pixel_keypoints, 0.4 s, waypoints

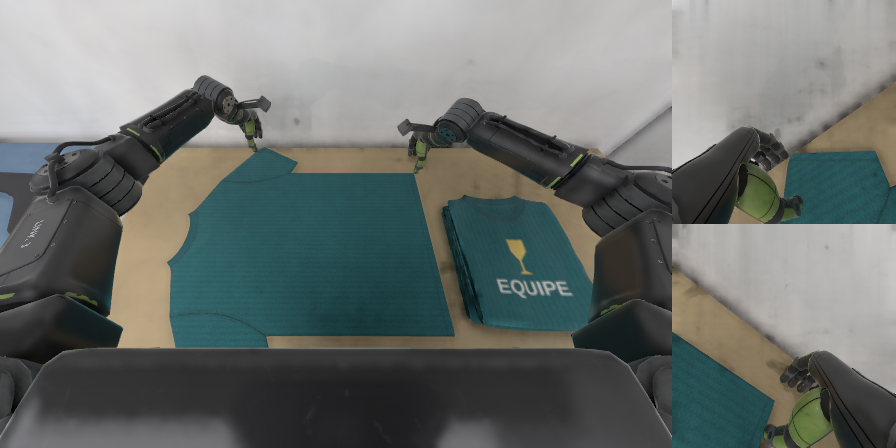R 235 -190 669, 1 53 84, 0 -85 53, 57, tips 15 11 125, 21 83 125, 4 84 125, -12 84 122, -28 85 110. L -256 -264 717, -1 54 84, 0 84 -54, 52, tips 16 -16 125, 21 -82 126, 4 -85 125, -12 -84 122, -27 -86 109. Base. Head 0 57. Camera 550, 0 -54 -84

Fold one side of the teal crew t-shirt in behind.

R587364552575425550572402539t500509499i500494500m500497500r500497500l500499500 L413335566423395562426377552t499498500i500503500m500504500r500505500l500503500 B500500500 E500500
